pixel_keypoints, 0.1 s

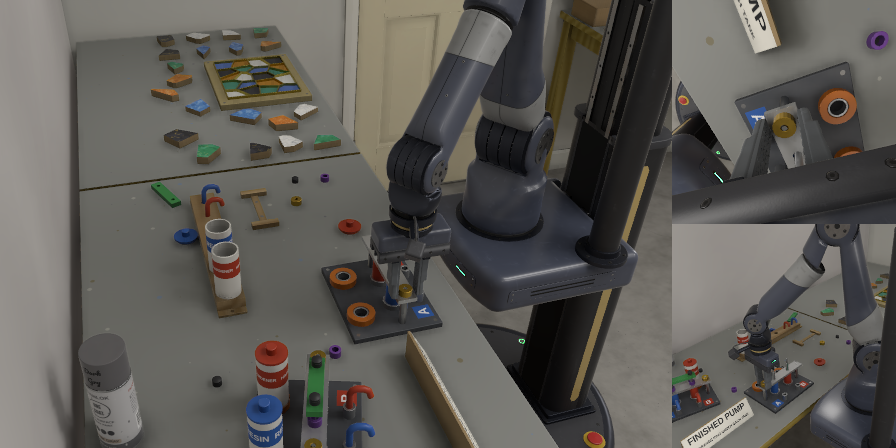R 110 100 1126, -2 82 57, -97 13 -21, 29. Base. Camera 808, 2 -82 -57

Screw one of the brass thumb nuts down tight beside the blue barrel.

R574501500579583507557603493 B500500500
